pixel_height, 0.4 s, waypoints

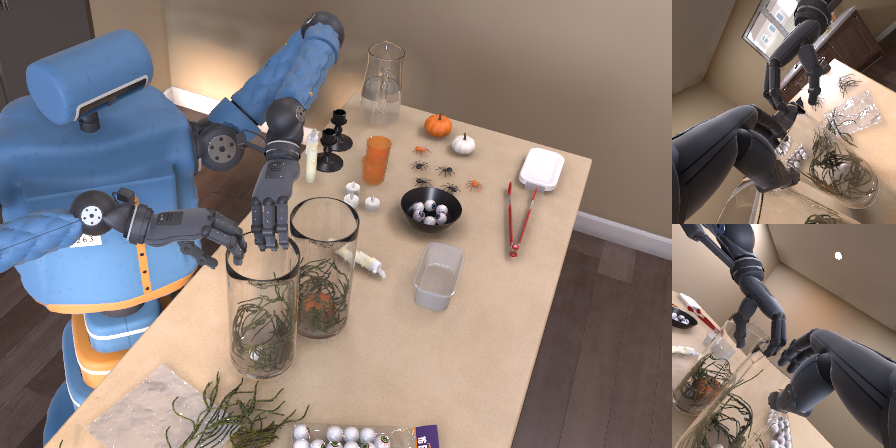R -132 825 870, 59 81 0, 81 -59 3, 40, tips 17 19 123, 26 76 125, 6 75 125, -15 76 121. L -55 837 934, 12 93 -35, 19 33 93, 40, tips 17 -18 124, 26 -75 125, 6 -75 125, -15 -75 121. Camera 1087, 5 65 76, 100 -7 0

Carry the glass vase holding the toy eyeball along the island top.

R223258251500500500501t499499500i500499500m500500500r500500500 L270248221501500499501t500500500i500500500m500500500r500500500
